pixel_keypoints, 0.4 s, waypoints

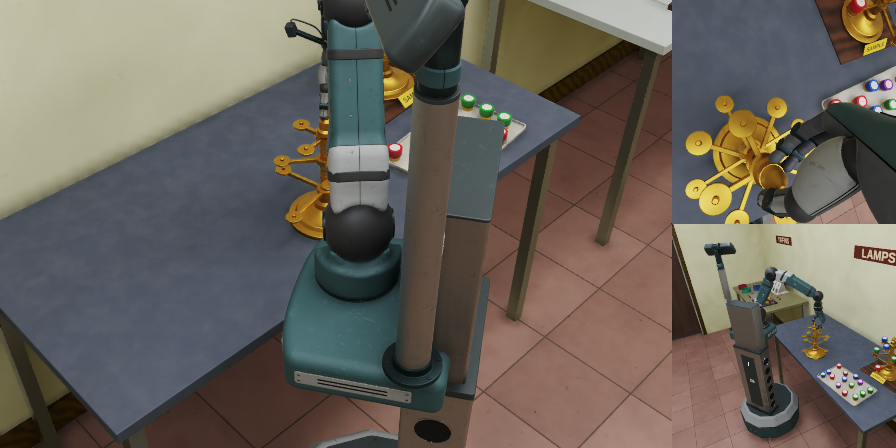R -20 -222 1730, -16 98 9, 21 -6 98, 27, tips 15 25 125, 24 66 126, 7 69 126. Base. Camera 1240, 0 -75 -66

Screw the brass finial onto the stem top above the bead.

R524265479485334506496342491t501512497i499496499m500493498 B500500500
